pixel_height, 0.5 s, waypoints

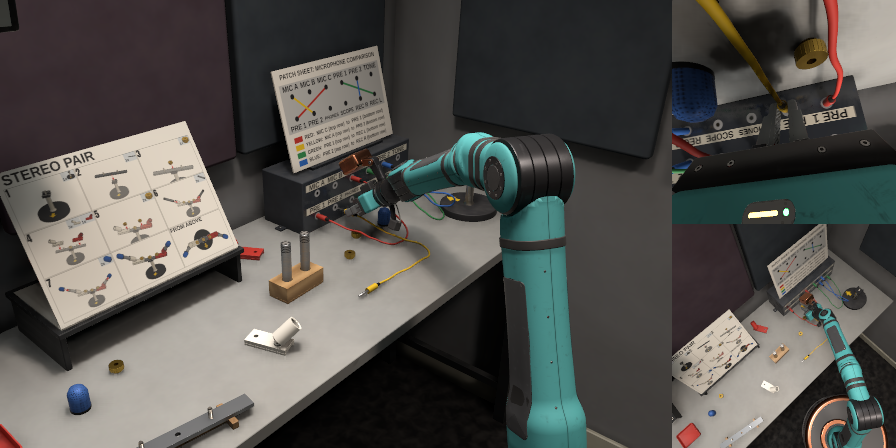R 41 741 1567, -60 60 53, -66 0 -75, 12. Base. Camera 790, 0 45 90, 100 0 0

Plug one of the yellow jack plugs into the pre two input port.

R349209048500500500488 B500500500
